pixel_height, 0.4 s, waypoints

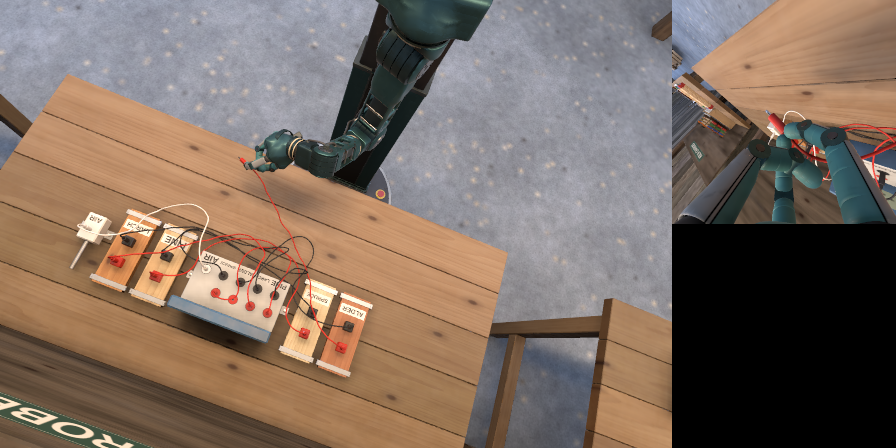R -71 1055 466, -72 69 -7, 24 15 -96, 15, tips 0 29 106, 8 5 150, -8 5 149. Base. Camera 1194, 15 95 27, 99 -16 0

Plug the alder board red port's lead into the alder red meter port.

R244188174442499505485t500500500i490495494m510495494 B500500500
